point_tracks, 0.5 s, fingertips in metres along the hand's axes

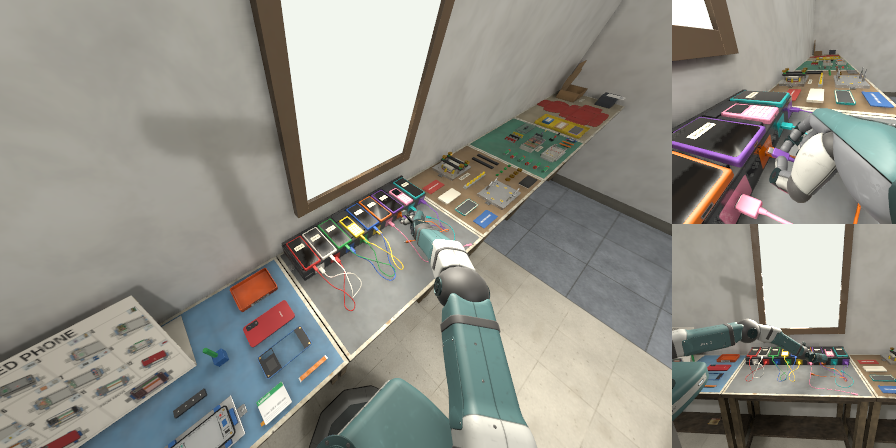R 315 -27 1036, -42 2 91, 80 -46 38, 1, tips 18 35 106, 19 57 108, 6 45 62. Base. Head 52 50. Camera 825, 0 -64 -77
0: (423.1, 215.9, 0.927)
1: (401.4, 218.2, 1.032)
2: (404.6, 216.1, 1.040)
3 thumb: (0.018, 0.035, 0.106)
4 index: (0.019, 0.057, 0.108)
5 middle: (0.006, 0.045, 0.062)
base: (0.000, 0.000, 0.000)
head: (0.908, 0.873)

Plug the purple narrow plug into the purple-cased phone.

0: (421.9, 213.9, 0.931)
1: (400.4, 216.7, 1.036)
2: (403.4, 214.7, 1.044)
3 thumb: (0.018, 0.041, 0.103)
4 index: (0.020, 0.050, 0.104)
5 middle: (0.006, 0.044, 0.063)
